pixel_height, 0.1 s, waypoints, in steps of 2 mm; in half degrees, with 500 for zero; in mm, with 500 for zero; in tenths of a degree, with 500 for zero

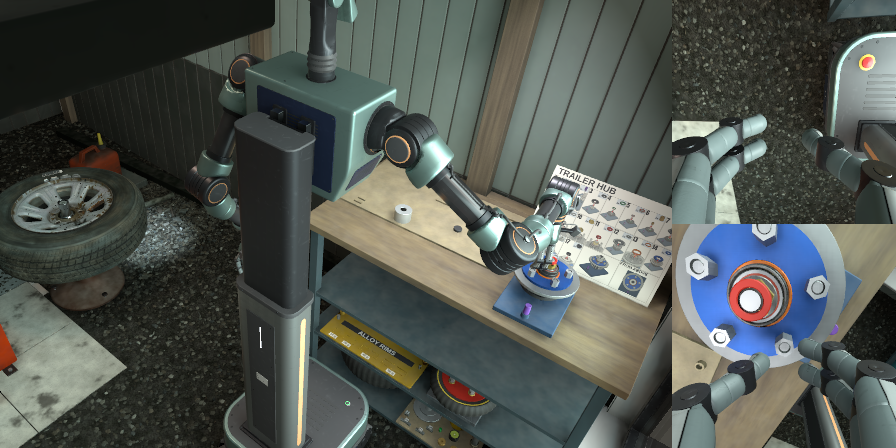R 628 1013 1166, 1 100 0, -9 0 -100, 23, tips 0 -21 145, 12 20 147, -12 20 146. L -233 1369 1434, -11 99 6, 73 12 -67, 30, tips 0 24 145, 12 -23 147, -12 -23 147. Base. Camera 2028, 4 62 79, 100 -6 0

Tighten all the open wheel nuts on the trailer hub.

R543261514500444500501t500500500i500500500m500500500 L247273329500501501501t500500500i500500500m500500500 B500500500
